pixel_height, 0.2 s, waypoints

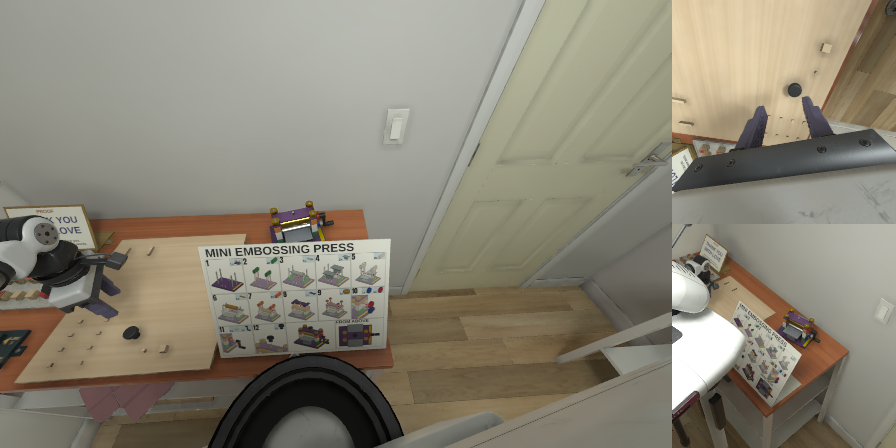R -517 501 237, -5 100 -1, 48 2 -88, 50. Base. Head -15 46. Camera 653, 0 72 70, 100 0 0

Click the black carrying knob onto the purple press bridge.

R117324084500498494500 B500500500 E501500
